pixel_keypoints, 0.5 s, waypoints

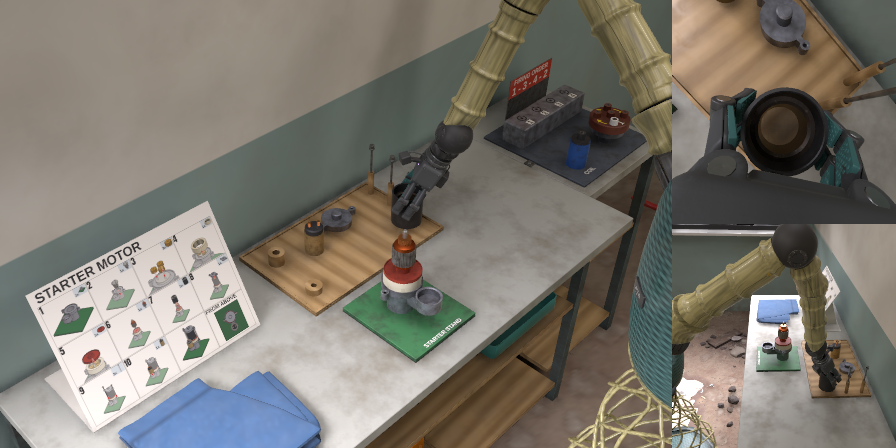R 171 -56 2130, -44 64 63, 22 -60 77, 78. Camera 1358, 0 -78 -62

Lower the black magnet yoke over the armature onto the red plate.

R595382434567454434570422433
